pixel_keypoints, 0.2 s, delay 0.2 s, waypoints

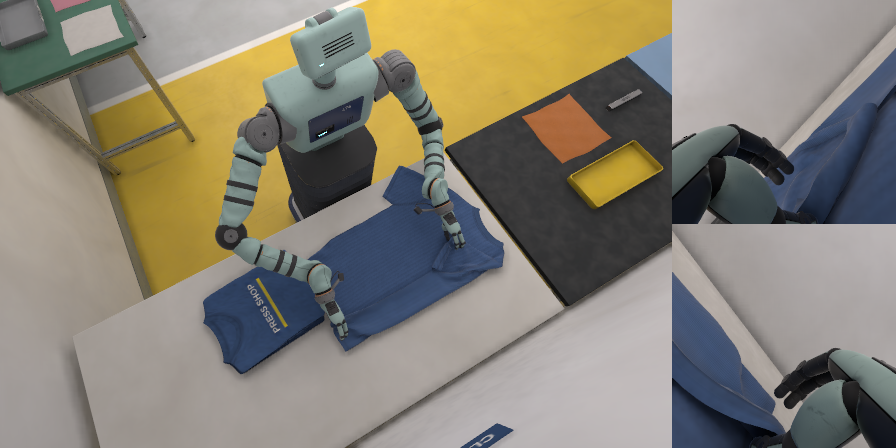R 14 342 1152, 14 78 61, 40 52 -75, 38, tips 13 14 105, 18 65 105, 3 65 106. L 410 65 1245, 26 72 64, -40 -52 75, 38, tips 12 -14 105, 18 -65 106, 3 -65 106. Base. Camera 2051, -3 -36 -93

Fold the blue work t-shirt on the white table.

R495611487497635492505658485t500500500i500500500m500500500 L612480487610512485618523492t500500500i500500500m500500500 B500500500
